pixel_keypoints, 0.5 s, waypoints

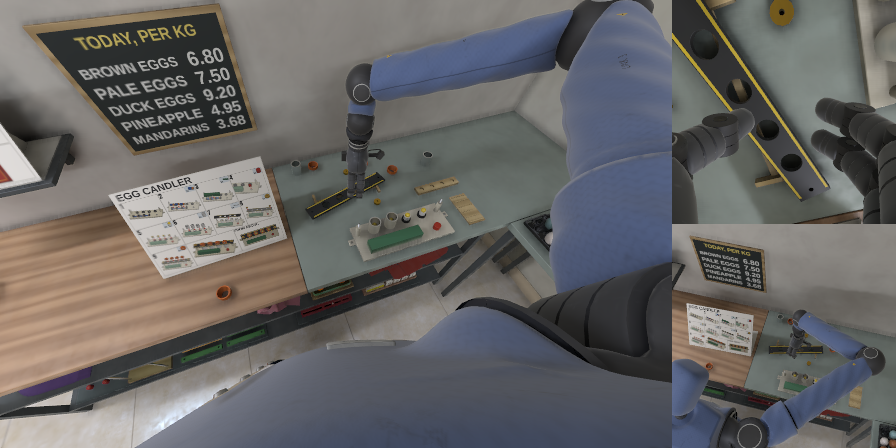R 67 -139 904, 0 55 83, -2 83 -55, 51, tips 0 -37 177, 15 36 178, -15 36 178. Base. Head -14 56. Camera 787, 0 -55 -83

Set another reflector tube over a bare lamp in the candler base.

R476376590482403581472423585t500500500i500500500m500500500 B500500500
